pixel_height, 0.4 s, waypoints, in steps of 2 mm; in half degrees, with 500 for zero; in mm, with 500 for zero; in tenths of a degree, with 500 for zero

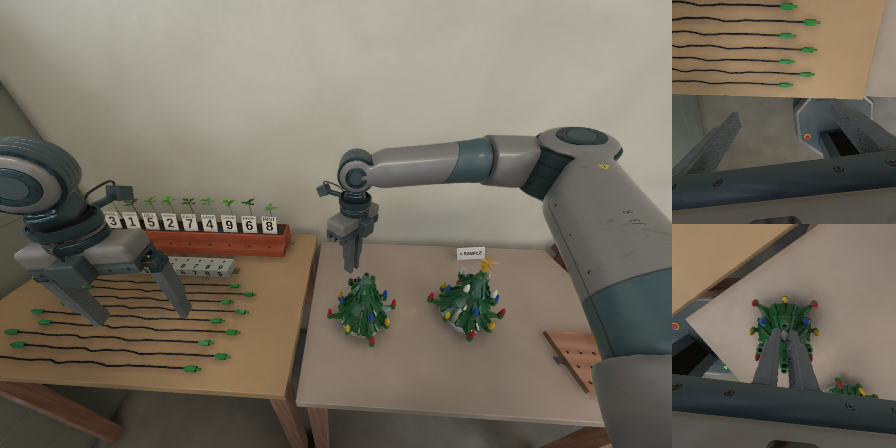R 42 427 417, 0 100 -1, 69 0 73, 12. L -342 358 233, 0 100 0, 99 0 12, 128. Base. Camera 1372, 0 58 82, 100 0 0

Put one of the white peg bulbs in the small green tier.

R351266470501500500499 L142312507500500500500 B500500500
